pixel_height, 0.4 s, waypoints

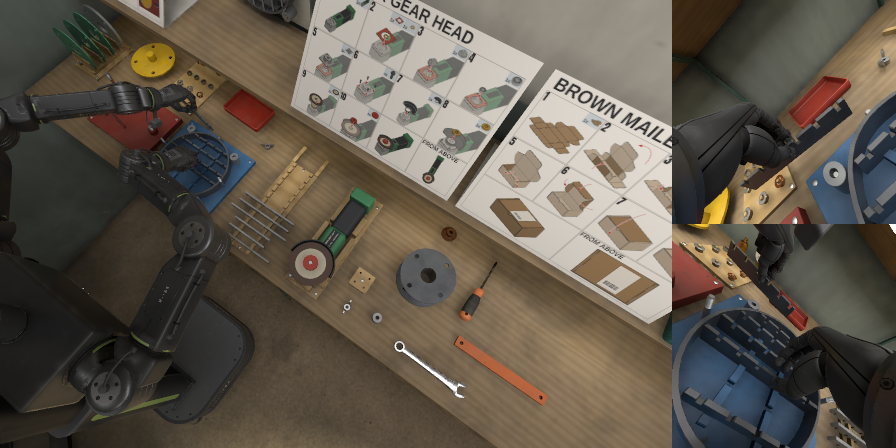R -425 947 529, 4 100 8, 59 -9 80, 14, tips 12 26 104, 20 53 105, 6 53 105, -8 34 53, -18 33 48. L -435 930 717, 17 97 17, -69 25 -68, 0, tips 13 -34 104, 19 -45 105, 5 -45 105, -9 -36 47, -18 -35 43. Base. Camera 1013, 2 94 34, 100 -2 0

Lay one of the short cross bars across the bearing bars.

R220203071495499503500t500499500i500500500m500500500r500500503l500500501 L175149112494483506500t506465477i496521488m498519487r500500500l500500500 B500500500
